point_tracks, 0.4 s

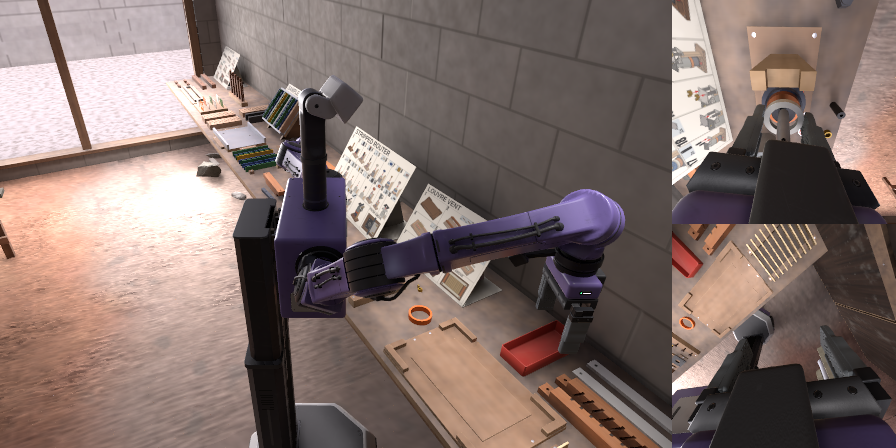R 376 170 812, 1 85 52, -1 52 -85, 94. L -125 -160 2139, 1 85 52, -96 16 -25, 51. Base. Camera 1131, -1 -85 -52
0: (573.4, 266.1, 0.749)
1: (543.6, 300.5, 0.860)
2: (569.2, 347.7, 0.763)
10: (306.2, 162.8, 2.076)
11: (299.5, 188.5, 2.130)
12: (314.8, 186.3, 2.148)
base: (0.000, 0.000, 0.000)

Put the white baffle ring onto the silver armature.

0: (573.5, 266.1, 0.749)
1: (543.6, 300.5, 0.860)
2: (569.2, 347.7, 0.763)
10: (306.2, 164.0, 2.079)
11: (300.7, 189.5, 2.135)
12: (313.7, 187.6, 2.150)
